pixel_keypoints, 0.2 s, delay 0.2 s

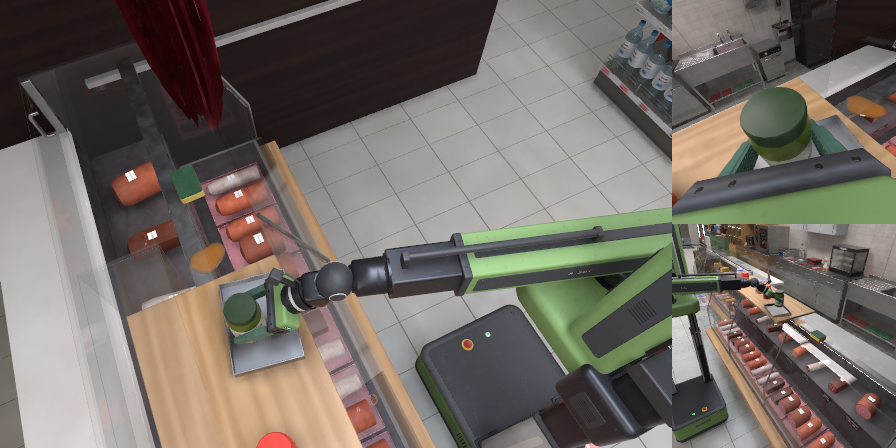R -205 208 1083, -80 38 47, -12 -86 50, 75. Camera 2312, -2 -49 -87

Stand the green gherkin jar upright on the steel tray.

R455600511414653514414598509
